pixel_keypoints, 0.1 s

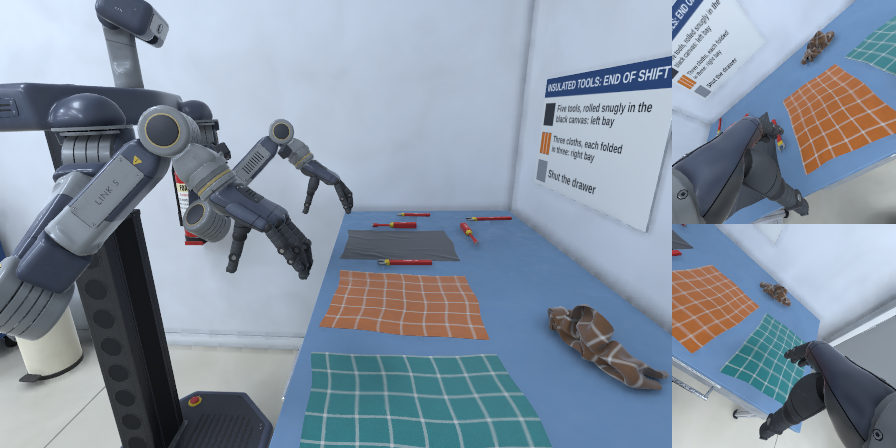R -106 66 558, 4 95 30, 100 -1 -8, 96, tips 15 -12 123, 21 106 124, 4 106 125, -13 107 122, -28 104 102. L -25 -40 978, 4 95 30, -100 1 8, 96, tips 15 12 123, 21 -106 124, 4 -106 125, -13 -107 122, -28 -104 102. Base. Camera 1282, -4 -95 -30

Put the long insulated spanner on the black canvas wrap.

R424449500396561500468561500 L488412500469477500511477500 B516540473
